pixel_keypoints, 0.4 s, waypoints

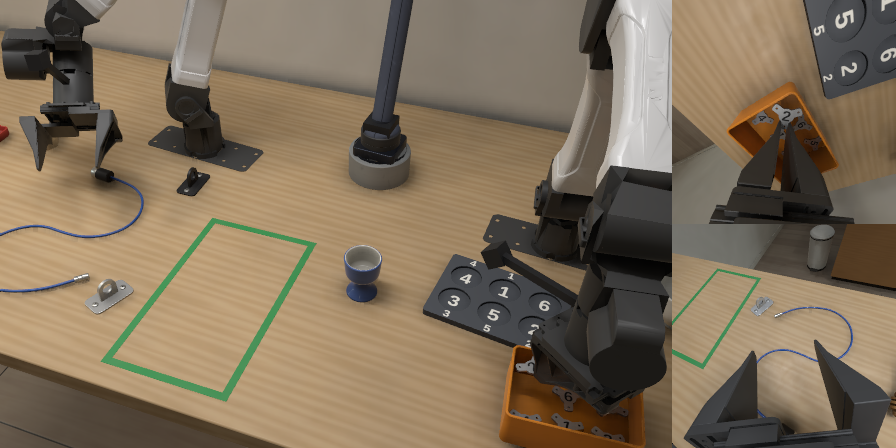R -377 -88 954, 9 98 -18, -98 6 -17, 75. L 229 162 747, 0 76 64, 87 -32 38, 8. Camera 662, 0 -76 -65

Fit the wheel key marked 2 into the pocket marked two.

L733579484716694481703704485
